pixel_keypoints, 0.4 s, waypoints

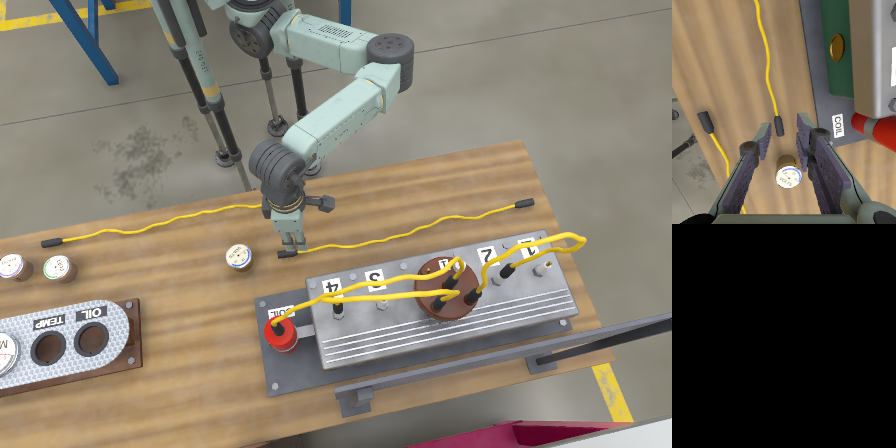R -81 24 964, 5 47 88, -2 88 -47, 32. Base. Camera 1022, -1 -38 -92

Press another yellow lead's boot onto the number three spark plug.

R458493551453510545455544551 B500500500
